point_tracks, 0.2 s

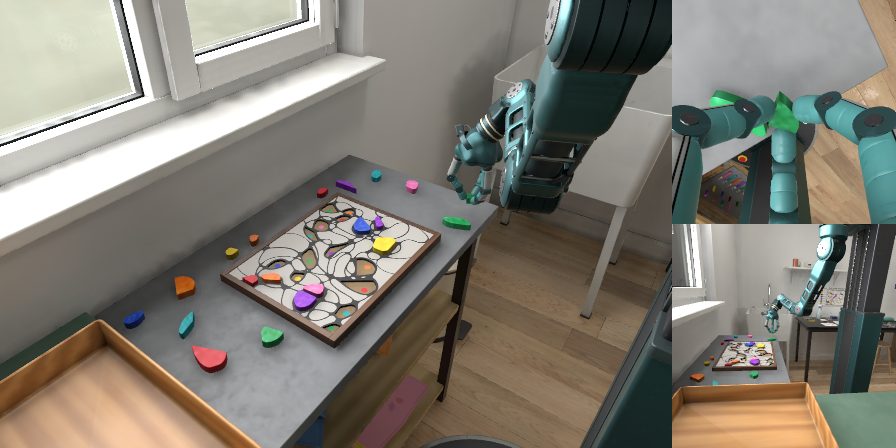R 308 -66 1132, 1 81 58, 97 14 -20, 16, tips 0 -16 152, 14 8 152, -14 8 151. Base. Camera 1447, -1 -81 -58
0: (478.9, 146.5, 1.062)
1: (462.3, 193.1, 1.135)
2: (478.3, 195.1, 1.128)
3: (0.000, -0.016, 0.152)
4: (0.014, 0.008, 0.152)
5: (-0.014, 0.008, 0.151)
base: (0.000, 0.000, 0.000)

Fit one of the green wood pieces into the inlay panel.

0: (466.0, 154.2, 1.027)
1: (453.3, 202.4, 1.099)
2: (463.0, 203.4, 1.095)
3: (0.000, -0.014, 0.151)
4: (0.012, 0.007, 0.151)
5: (-0.012, 0.007, 0.151)
